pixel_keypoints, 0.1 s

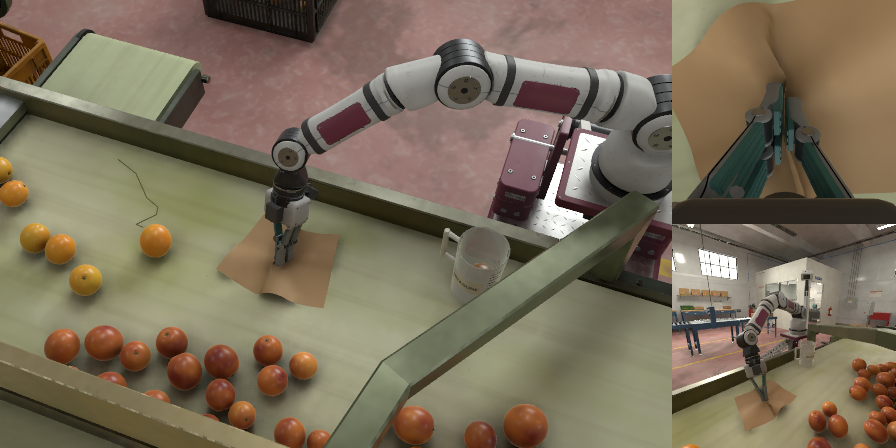R -114 64 1554, -12 85 52, -76 -42 50, 2. Camera 1341, -1 -56 -83

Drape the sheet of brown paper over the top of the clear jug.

R452464493450540495445536493
